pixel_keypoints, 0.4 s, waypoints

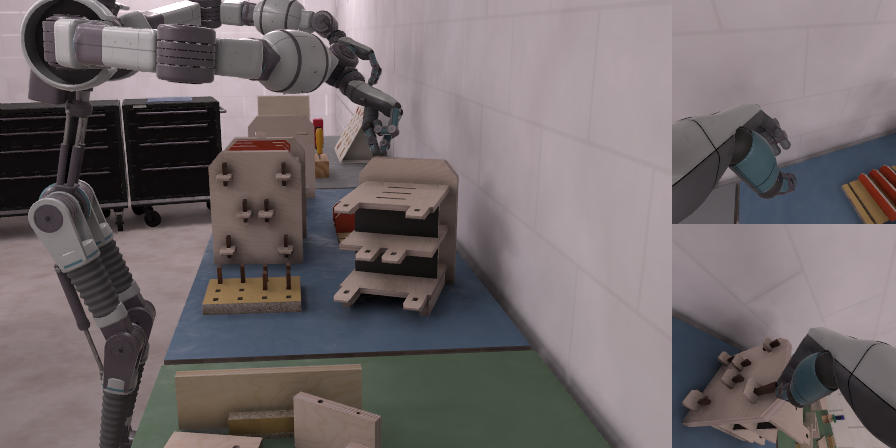R 105 -179 1621, -6 96 -27, 92 -5 -39, 0, tips 21 47 154, 25 63 155, 9 54 88. L 86 -487 2334, 4 97 -22, -100 3 -5, 42, tips 21 -27 153, 34 -89 154, 9 -89 154. Base. Camera 565, -1 -96 -26

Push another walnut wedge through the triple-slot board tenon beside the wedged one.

R544326499538396499545395499t500506499i500498500m500500503 L523236500514285500534285500t500500500i500500500m500500501 B500500500
